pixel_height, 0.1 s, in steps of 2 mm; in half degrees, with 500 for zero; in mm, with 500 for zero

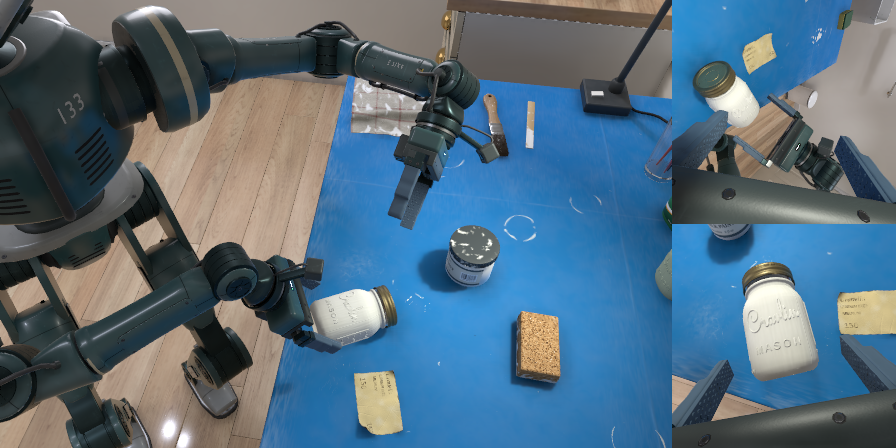R -20 827 494, 57 81 17, 29 1 -96, 110. L 103 686 577, -36 57 -74, -25 -83 -51, 110. Camera 1668, 0 77 63, 100 0 0

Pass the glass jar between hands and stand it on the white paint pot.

R332319405500499500500
